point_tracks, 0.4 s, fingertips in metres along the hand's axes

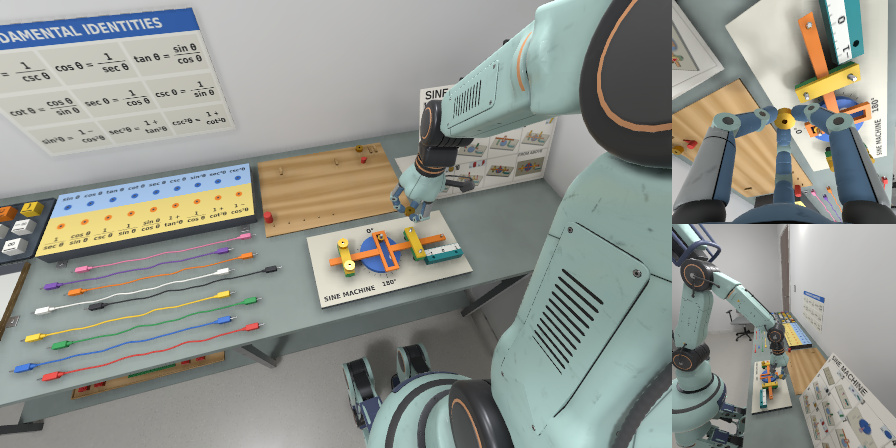R 181 -35 662, -2 52 85, -67 63 -39, 19, tips 0 -17 146, 16 9 146, -15 8 147. Base. Camera 635, 0 -55 -84
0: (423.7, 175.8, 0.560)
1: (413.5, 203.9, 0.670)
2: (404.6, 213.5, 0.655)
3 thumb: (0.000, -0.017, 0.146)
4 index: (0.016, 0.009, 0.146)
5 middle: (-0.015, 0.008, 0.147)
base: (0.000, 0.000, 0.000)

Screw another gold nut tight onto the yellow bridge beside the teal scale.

0: (428.4, 190.4, 0.548)
1: (414.1, 218.0, 0.655)
2: (410.8, 225.4, 0.644)
3 thumb: (0.000, -0.009, 0.142)
4 index: (0.005, 0.002, 0.141)
5 middle: (-0.003, 0.003, 0.141)
